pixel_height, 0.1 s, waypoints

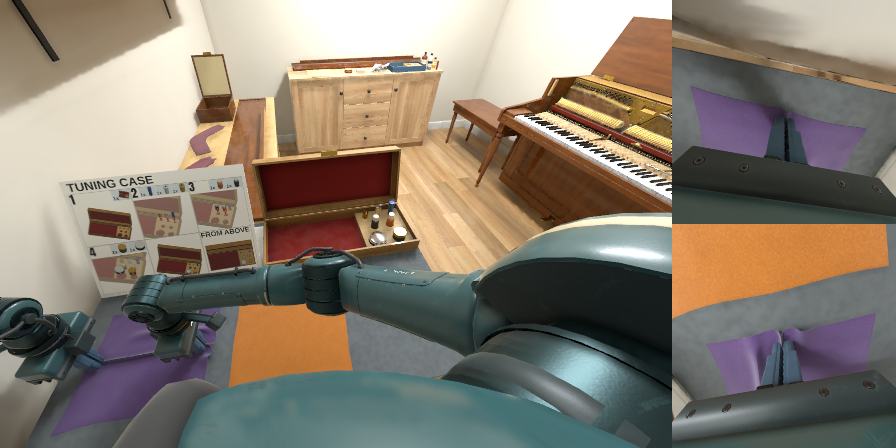R -305 581 214, 0 100 1, 17 1 -99, 2. L -516 581 179, -1 100 1, -16 -1 99, 2. Base. Camera 595, 0 69 72, 100 0 0

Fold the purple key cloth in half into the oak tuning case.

R200344010500501500501 L094362010499501499501 B500500500
